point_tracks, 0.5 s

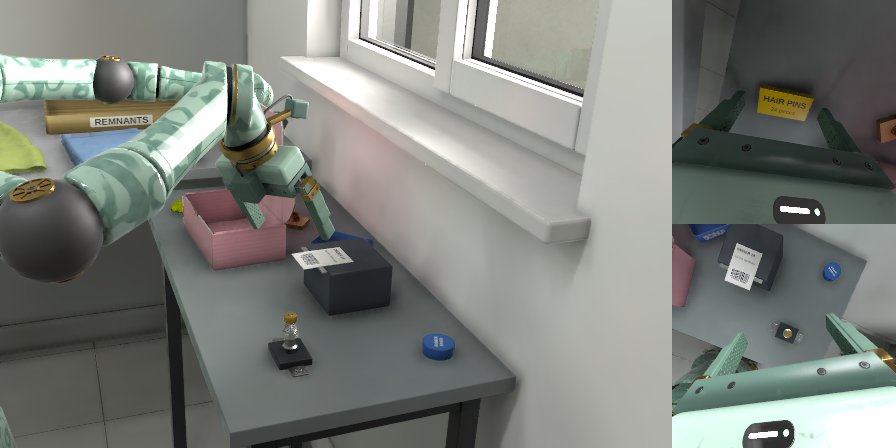R -63 -1 1005, 32 72 61, 81 12 -57, 110. L -185 -85 1660, -3 92 38, 56 33 -76, 101. Base. Camera 1345, 4 -92 -38
0: (254.2, 153.6, 0.932)
1: (252.6, 216.9, 1.042)
2: (327.6, 228.3, 0.969)
10: (251.5, 132.7, 1.615)
11: (265.2, 193.0, 1.614)
12: (239.7, 177.1, 1.706)
base: (0.000, 0.000, 0.000)

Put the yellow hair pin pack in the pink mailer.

0: (253.9, 153.5, 0.932)
1: (252.4, 216.9, 1.042)
2: (327.4, 228.3, 0.969)
10: (251.0, 135.9, 1.617)
11: (264.3, 195.6, 1.619)
12: (240.2, 180.5, 1.707)
